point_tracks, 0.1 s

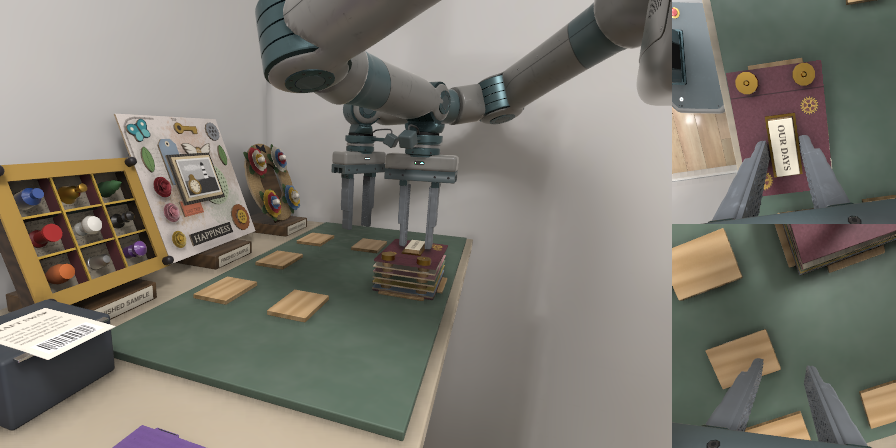R 49 -4 980, -3 98 22, -76 12 -64, 50. L 156 32 808, -3 98 22, -93 -10 35, 38. Base. Camera 295, 3 -98 -22
0: (358.1, 170.6, 0.954)
1: (366.4, 219.8, 1.003)
2: (344.8, 223.3, 0.958)
10: (419.5, 178.1, 0.782)
11: (400.3, 237.8, 0.818)
12: (430.0, 241.4, 0.798)
base: (0.000, 0.000, 0.000)

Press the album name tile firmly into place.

0: (358.1, 170.6, 0.954)
1: (366.4, 219.8, 1.003)
2: (344.8, 223.3, 0.957)
10: (420.3, 172.8, 0.779)
11: (400.9, 232.9, 0.816)
12: (430.7, 236.4, 0.796)
